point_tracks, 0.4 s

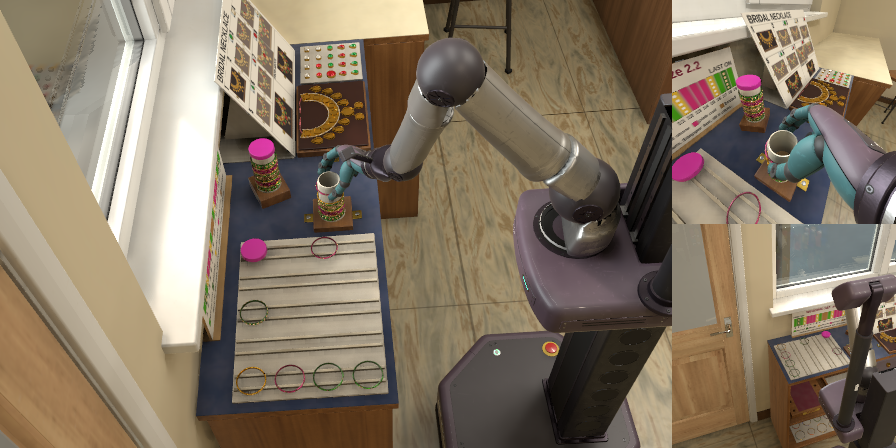R -16 -91 1575, -51 59 62, -25 -79 56, 56, tips 15 10 125, 23 80 126, 7 82 126, -10 41 61, -21 39 56. Base. Camera 1297, -6 -62 -78
0: (356.8, 145.4, 1.501)
1: (332.0, 194.9, 1.554)
2: (323.7, 168.5, 1.596)
3: (0.015, 0.010, 0.125)
4: (0.023, 0.080, 0.126)
5: (0.007, 0.082, 0.126)
6: (-0.010, 0.041, 0.061)
7: (-0.021, 0.039, 0.056)
base: (0.000, 0.000, 0.000)

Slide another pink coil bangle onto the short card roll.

0: (357.7, 154.1, 1.522)
1: (333.2, 203.0, 1.574)
2: (324.8, 176.0, 1.618)
3: (0.015, 0.008, 0.125)
4: (0.023, 0.082, 0.126)
5: (0.007, 0.084, 0.126)
